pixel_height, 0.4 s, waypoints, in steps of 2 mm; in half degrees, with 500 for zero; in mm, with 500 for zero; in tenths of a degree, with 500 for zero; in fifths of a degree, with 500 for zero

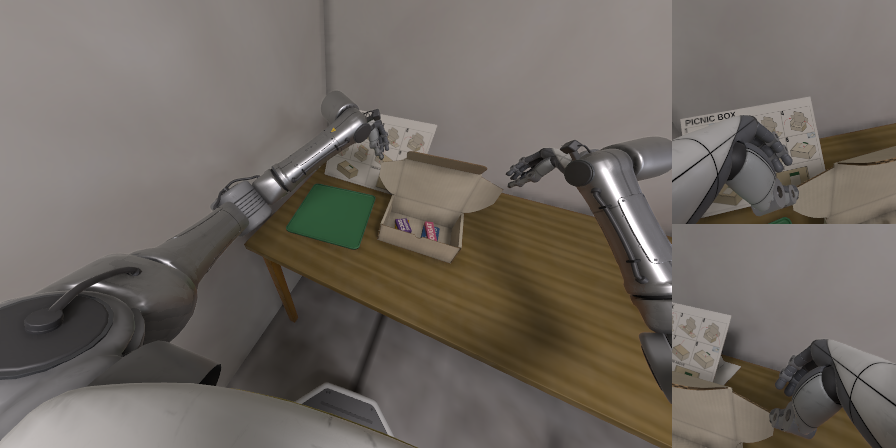R 508 387 529, -37 88 31, 45 -11 88, 26, tips 15 30 134, 25 72 135, 6 72 135, -12 73 132. L 154 387 682, 48 88 -6, -33 12 -94, 26, tips 15 -29 134, 24 -72 135, 6 -72 135, -12 -72 132. Base. Head 17 47. Camera 1441, 0 74 67, 100 0 0

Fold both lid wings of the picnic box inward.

R500186512500504499492t501505500i500497500m500496500r500495500 L384160512501497499490t501495500i500505500m500504500r500505500 B500500500 E500500
